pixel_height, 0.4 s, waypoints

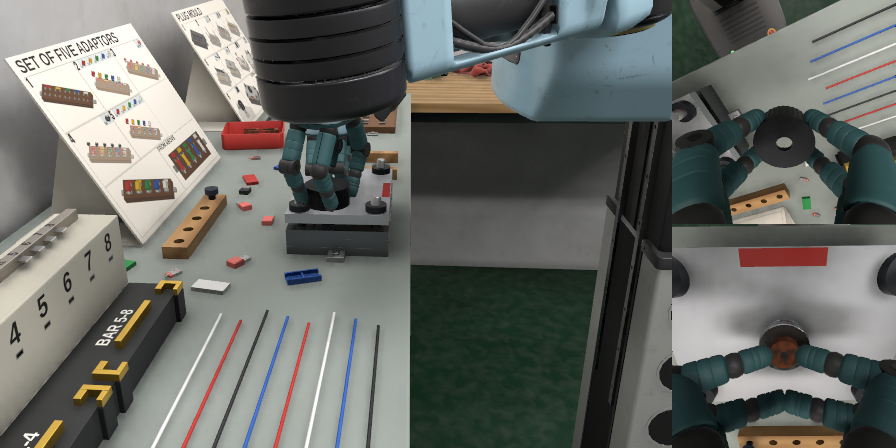R -14 326 924, 1 100 0, -10 0 -99, 15, tips 19 -15 107, 19 16 107, -19 6 101, -19 -5 101. L -15 258 716, -1 100 -1, -49 -1 -87, 32, tips 19 24 130, 19 -24 130, -19 -24 130, -19 24 130. Base. Camera 392, -1 39 92, 100 2 0

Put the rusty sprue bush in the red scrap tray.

R329172085500500500486t500505498i500491496m500501503r500499503 L327188135500500500485t499476491i503538479m503539478r503461479 B500500500
